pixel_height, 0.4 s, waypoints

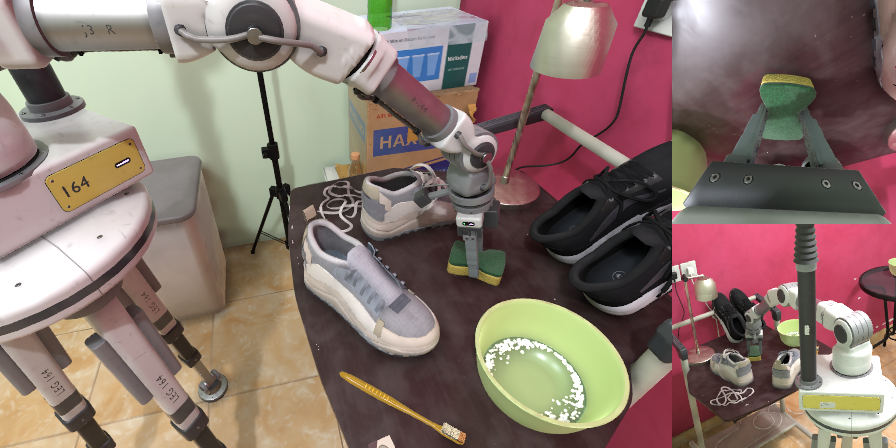R 241 515 482, 23 97 -3, 40 -6 92, 45. Camera 537, -3 65 76, 100 4 0

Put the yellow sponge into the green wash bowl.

R469286021500500500499
